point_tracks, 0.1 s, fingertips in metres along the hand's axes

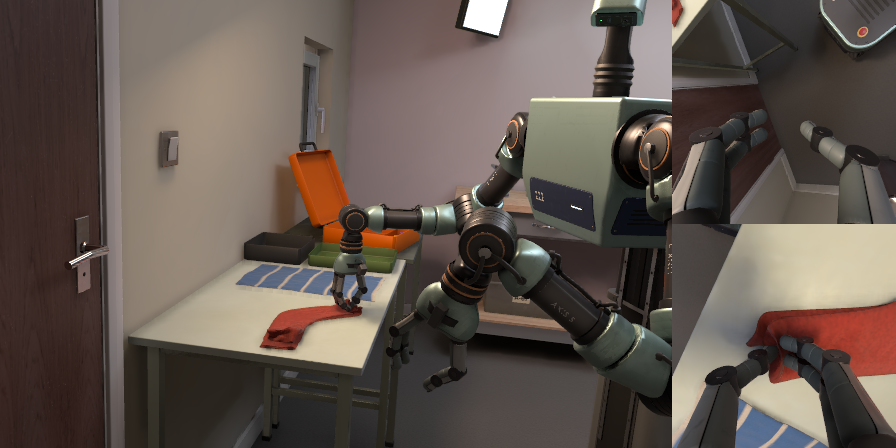R 31 216 1625, -5 98 19, -89 4 -46, 2, tips 0 -15 147, 12 3 146, -12 5 146. L 118 213 892, -34 83 45, 71 54 -45, 36, tips 0 27 145, 12 -26 146, -12 -26 147. Base. Camera 538, 5 -98 -19
0: (349.3, 260.4, 1.603)
1: (350.3, 303.5, 1.631)
2: (343.1, 304.3, 1.620)
3 thumb: (0.000, -0.015, 0.147)
4 index: (0.012, 0.003, 0.146)
5 middle: (-0.012, 0.005, 0.146)
10: (450.0, 305.8, 0.838)
11: (430.5, 381.0, 0.880)
12: (400.8, 356.3, 0.905)
13 thumb: (0.000, 0.027, 0.145)
14 index: (0.012, -0.026, 0.146)
15 middle: (-0.012, -0.026, 0.147)
base: (0.000, 0.000, 0.000)

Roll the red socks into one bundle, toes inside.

0: (349.3, 257.4, 1.601)
1: (350.3, 300.7, 1.629)
2: (343.5, 301.5, 1.619)
3 thumb: (0.000, -0.011, 0.145)
4 index: (0.012, 0.001, 0.147)
5 middle: (-0.012, 0.006, 0.146)
10: (449.5, 305.4, 0.839)
11: (430.3, 380.6, 0.880)
12: (400.5, 356.0, 0.906)
13 thumb: (0.000, 0.027, 0.146)
